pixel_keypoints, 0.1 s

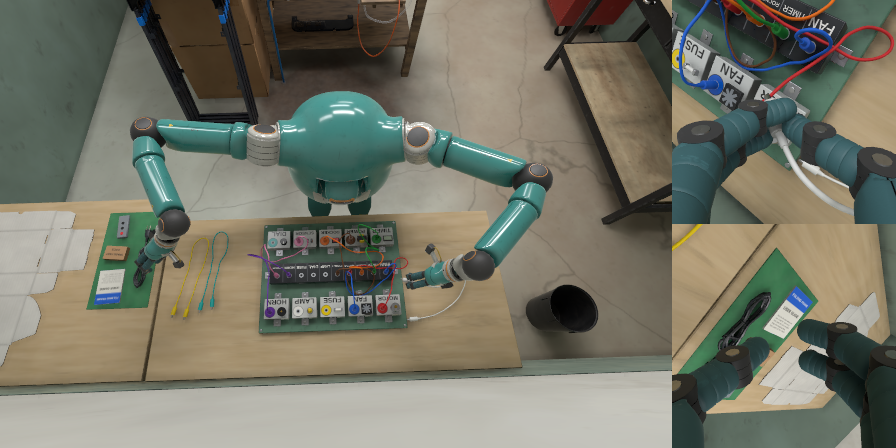R -556 119 964, -60 51 62, -44 43 -79, 18, tips 0 -18 146, 12 17 147, -12 17 147. L 231 164 958, -46 28 84, 81 -25 53, 0, tips 0 7 143, 12 0 145, -12 -15 147. Base. Camera 1951, -1 -38 -93

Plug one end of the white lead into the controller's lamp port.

R327529500324551504310563496t500500500i500500500m500500500 L578554498559572498555574500t500493497i500504498m500510497 B500500500
